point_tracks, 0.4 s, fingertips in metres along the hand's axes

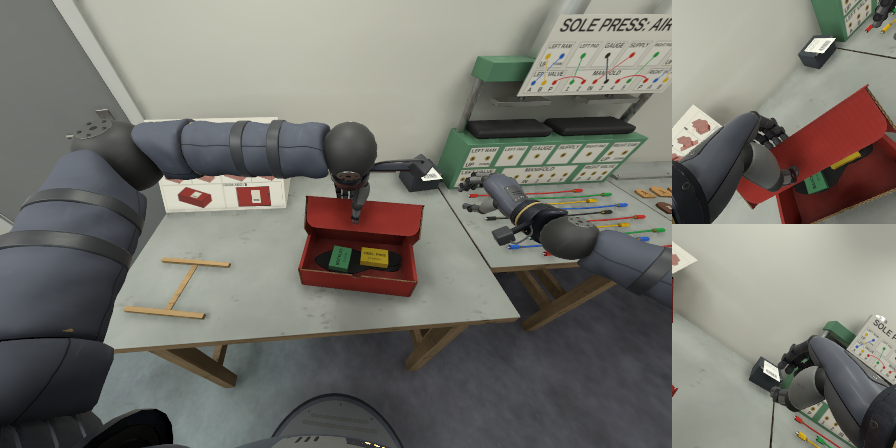R 332 -69 572, -17 4 98, -15 -99 2, 29, tips 15 25 125, 21 69 125, 4 69 125, -13 69 122, -28 71 109. L 46 -31 508, 0 70 71, -12 71 -70, 41, tips 16 -20 124, 21 -76 125, 4 -76 125, -12 -77 121, -27 -78 110. Base. Head 6 46. Camera 544, 0 -70 -72
0: (509.1, 186.5, 0.454)
1: (466.6, 205.5, 0.572)
2: (463.6, 186.7, 0.572)
3 thumb: (0.015, 0.025, 0.125)
4 index: (0.021, 0.069, 0.125)
5 middle: (0.004, 0.069, 0.125)
6 ring: (-0.013, 0.069, 0.122)
7 little: (-0.028, 0.071, 0.109)
10: (359.3, 161.6, 0.422)
11: (354.2, 218.5, 0.486)
12: (355.9, 200.6, 0.529)
13 thumb: (0.016, -0.020, 0.124)
14 index: (0.021, -0.076, 0.125)
15 middle: (0.004, -0.076, 0.125)
16 ring: (-0.012, -0.077, 0.121)
17 little: (-0.027, -0.078, 0.110)
base: (0.000, 0.000, 0.000)
head: (0.100, 0.801)

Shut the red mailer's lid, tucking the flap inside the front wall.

0: (492.4, 182.3, 0.546)
1: (458.1, 198.8, 0.664)
2: (454.6, 182.8, 0.663)
3 thumb: (0.015, 0.025, 0.124)
6 ring: (-0.012, 0.069, 0.121)
7 little: (-0.027, 0.071, 0.109)
10: (355.9, 199.6, 0.402)
11: (352.1, 241.2, 0.495)
12: (354.4, 217.4, 0.522)
13 thumb: (0.016, -0.021, 0.124)
17 little: (-0.027, -0.079, 0.110)
